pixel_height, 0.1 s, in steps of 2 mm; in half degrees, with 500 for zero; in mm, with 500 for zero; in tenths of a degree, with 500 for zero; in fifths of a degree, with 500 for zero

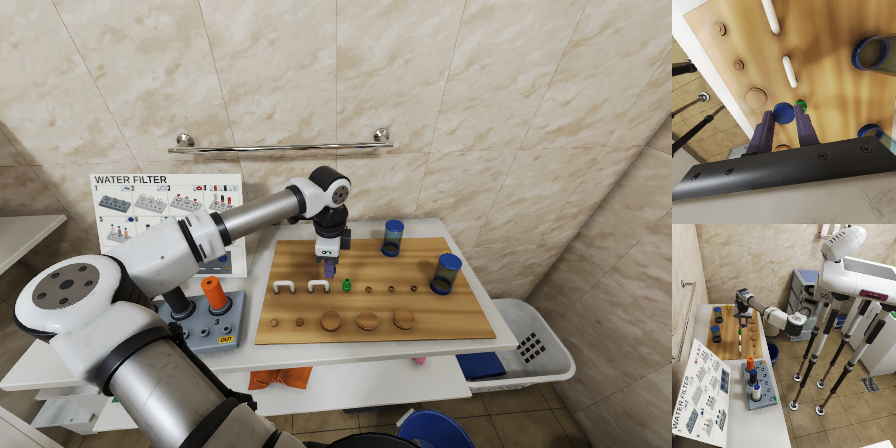R -13 473 417, 0 100 0, 10 0 100, 28. Base. Head 20 39. Camera 1428, 0 63 78, 100 0 0

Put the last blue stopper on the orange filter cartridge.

R301266484500494500492 B500500500
